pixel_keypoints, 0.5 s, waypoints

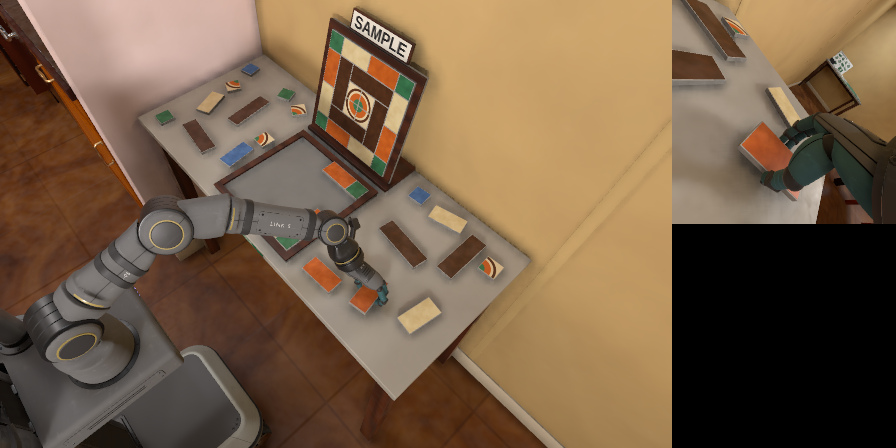R 78 159 1013, 0 56 83, 79 51 -34, 43, tips 13 12 105, 18 67 105, 4 68 106. Base. Camera 960, 1 -56 -83

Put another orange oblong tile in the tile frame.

R497509534486547522506555537t501511499i500493499m500496499 B500500500
